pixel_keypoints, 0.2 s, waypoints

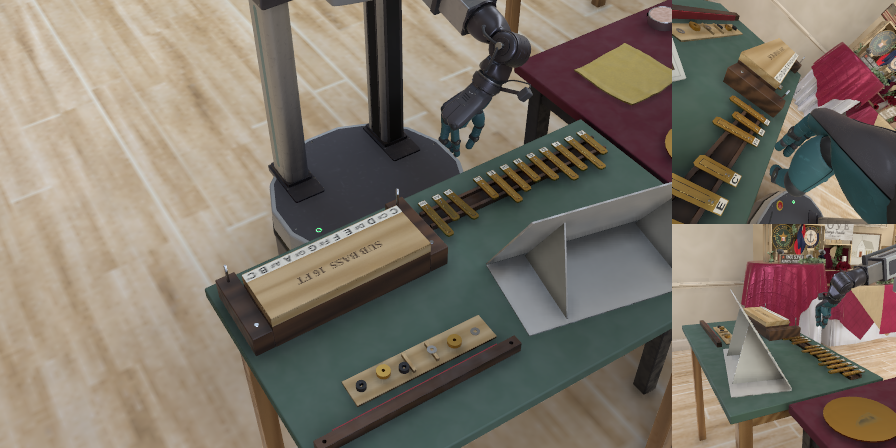R 270 -166 1869, 6 71 71, -90 34 -26, 20, tips 15 30 122, 23 65 123, 7 65 123, -8 32 78, -18 32 70. Base. Camera 1334, -7 -70 -71

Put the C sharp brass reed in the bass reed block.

R648309511653371511637380511t500500501i500500500m500500501r500500499l500500501 B500500500
